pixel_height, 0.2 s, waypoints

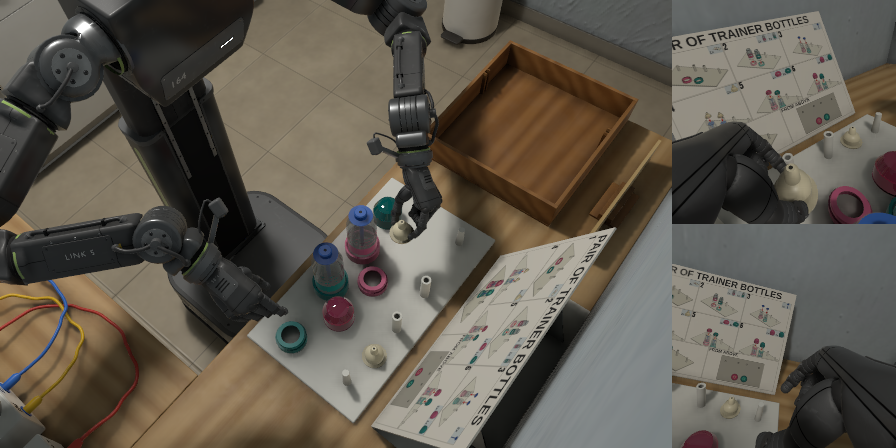R -153 855 392, 46 87 17, 56 -13 -82, 28, tips 13 11 104, 13 67 105, 5 37 63, -8 34 56, -18 33 50. L 64 944 565, -39 86 -34, -65 1 76, 17, tips 12 -18 104, 12 -58 105, 5 -37 55, -8 -34 49, -18 -34 44. Base. Camera 1074, -5 85 52, 100 6 0

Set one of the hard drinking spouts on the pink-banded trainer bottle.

R273297218500500500499t500500500i500500500m500500500r500500499l500500500 L380207174500501501485t501487498i502512497m500500499r500499499l500500500 B500500500
